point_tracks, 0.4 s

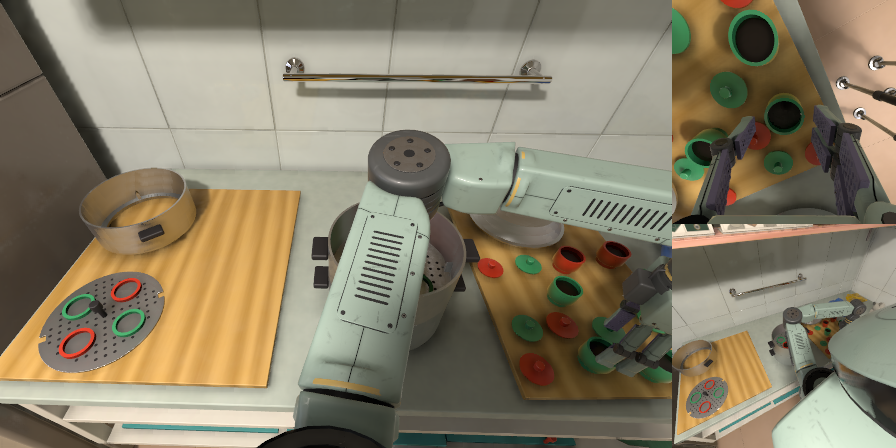R 434 180 493, -1 72 69, -49 60 -63, 63. Base. Camera 560, 0 -72 -69
0: (674.5, 295.9, 0.410)
1: (615.2, 318.7, 0.519)
2: (618.5, 363.6, 0.466)
base: (0.000, 0.000, 0.000)

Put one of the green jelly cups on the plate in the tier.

0: (670.5, 298.7, 0.414)
1: (612.7, 320.7, 0.523)
2: (615.9, 365.4, 0.471)
